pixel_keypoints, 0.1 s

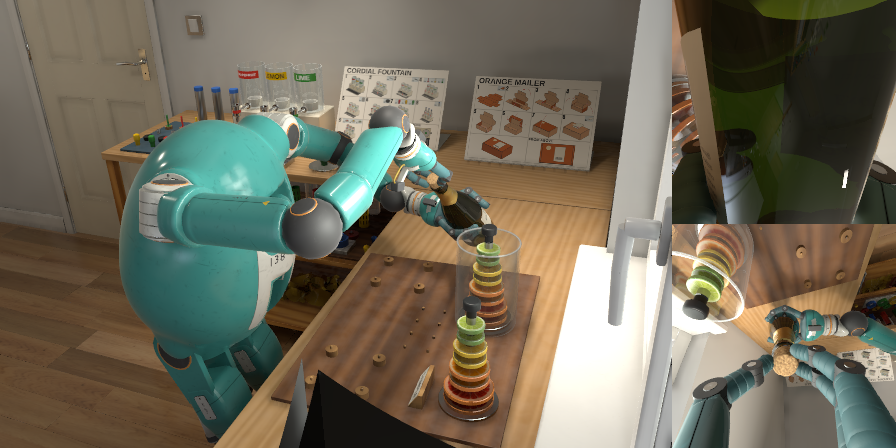R 203 -94 1413, 46 37 81, -80 -23 55, 18, tips 0 -19 144, 12 15 146, -12 19 146. L 334 -13 1565, 80 23 -56, 38 -91 17, 44, tips 0 36 143, 12 -26 143, -12 -26 143. Base. Camera 880, -6 -89 -44

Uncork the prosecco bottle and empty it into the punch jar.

R569383484597424488587421482t500539474i500468482m500466483 L598475506645478506639506508t500458484i500527492m500526492 B500500500
